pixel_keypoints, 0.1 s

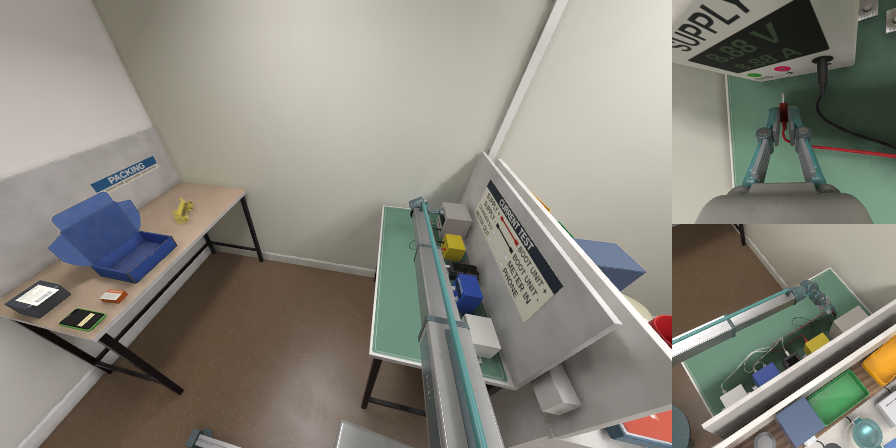R 546 -12 1319, 56 38 74, -18 92 -34, 10. Base. Camera 877, 0 -78 -63

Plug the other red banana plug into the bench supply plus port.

R590484498595495496595498500
